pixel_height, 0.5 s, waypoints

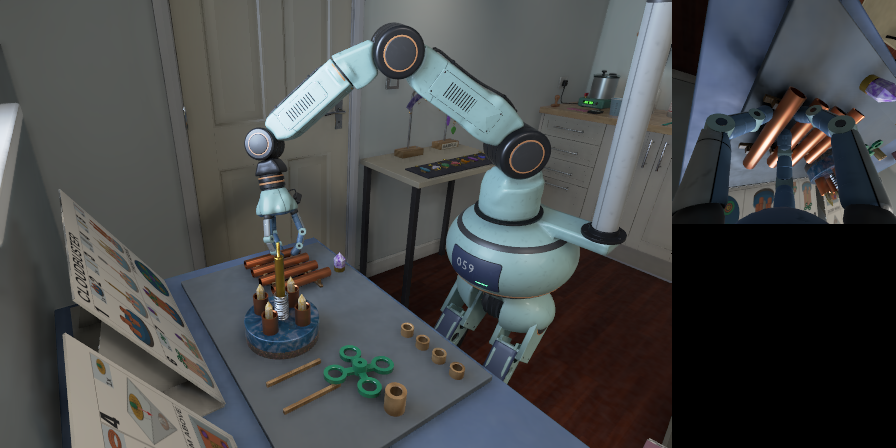R -115 472 844, 17 94 -31, 52 -35 -78, 27, tips 0 -23 147, 18 11 147, -17 11 147. Base. Camera 509, 1 43 90, 100 -1 0

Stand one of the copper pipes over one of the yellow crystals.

R283251036500500500474t500529484i469480476m519482487
